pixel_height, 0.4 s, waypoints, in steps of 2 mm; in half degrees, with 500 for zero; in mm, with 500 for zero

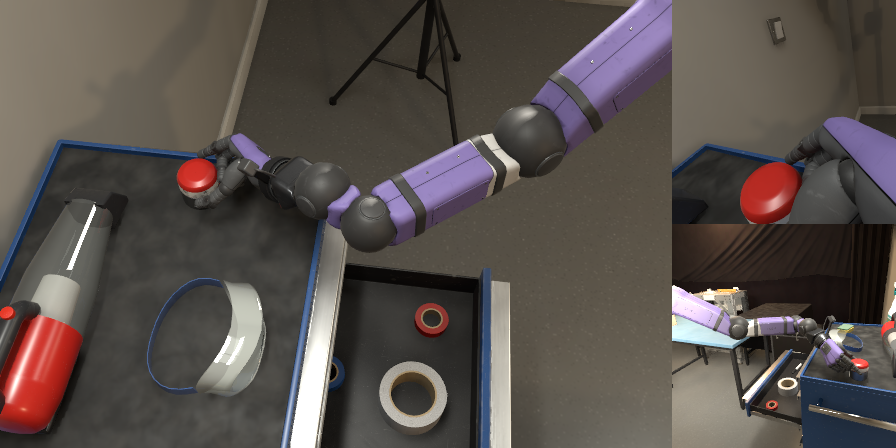R -201 841 614, -82 57 -7, -8 0 100, 48, tips 15 2 122, 16 93 121, 6 36 87, -8 32 78, -18 32 70. Camera 1848, 0 85 53, 100 0 0

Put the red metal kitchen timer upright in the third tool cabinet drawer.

R201173505500499500481t499513500i499485502m500500500r500499499l500500501
